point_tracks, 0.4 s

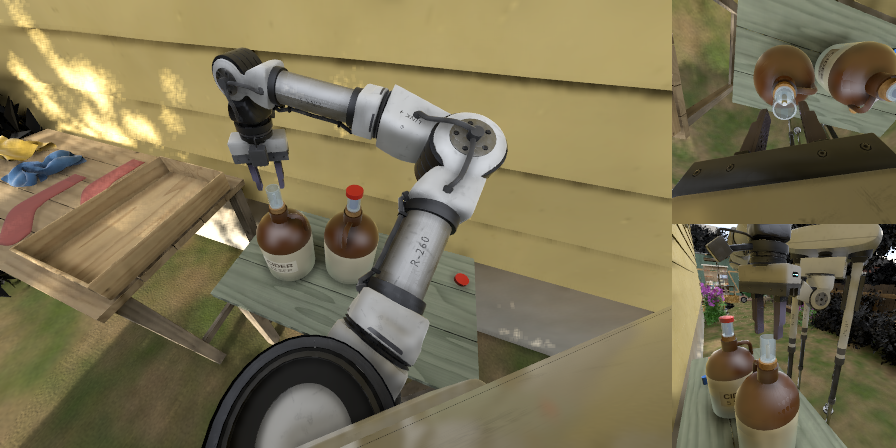R -157 -97 537, 0 66 75, 99 -11 9, 40. Camera 687, 0 -66 -75
0: (256.2, 134.5, 0.447)
1: (256.7, 183.6, 0.534)
2: (282.3, 181.3, 0.540)

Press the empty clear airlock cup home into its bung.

0: (255.8, 133.2, 0.445)
1: (260.1, 182.2, 0.534)
2: (278.6, 180.5, 0.538)
